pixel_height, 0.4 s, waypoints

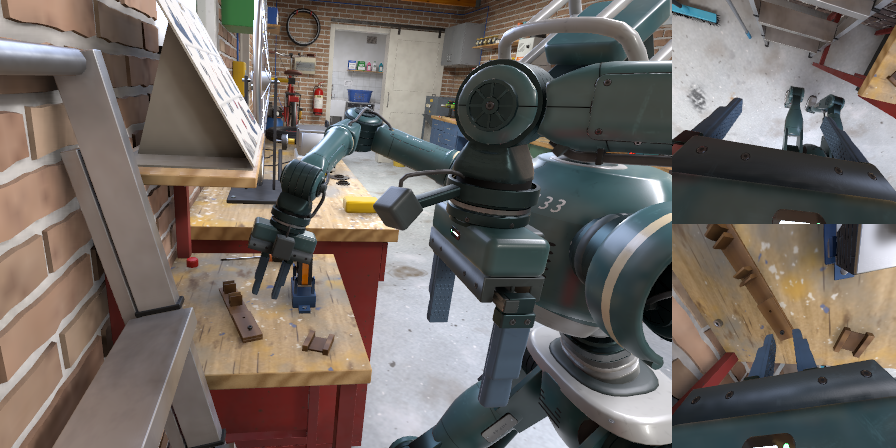R -103 363 692, -27 96 -10, 95 28 13, 25. L 128 217 329, 0 100 0, -13 0 99, 110. Base. Camera 444, 2 32 95, 100 -6 0

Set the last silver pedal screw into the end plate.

R250314040507473503500 L462344227500500500500 B500500500
